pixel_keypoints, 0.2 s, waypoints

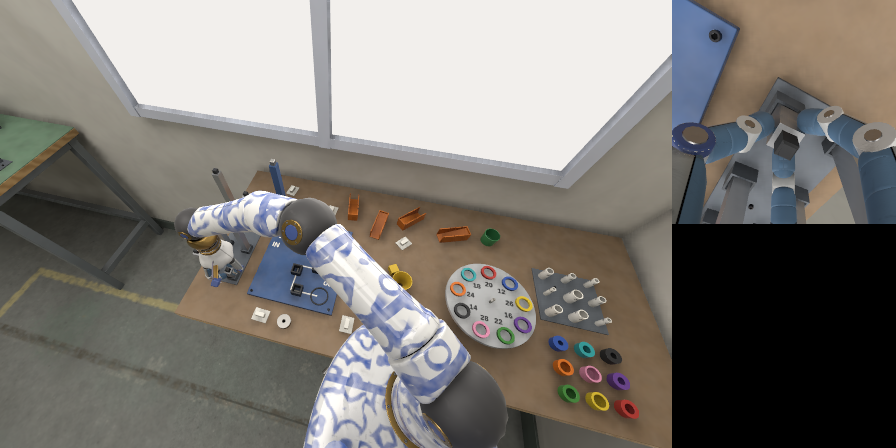R -327 142 823, 0 57 82, -97 -20 14, 21, tips 0 -17 146, 17 10 147, -17 9 147. Base. Camera 814, 0 -57 -82

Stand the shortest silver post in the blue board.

R378539500396569502390567499t500505498i493496496m509495496 B500500500
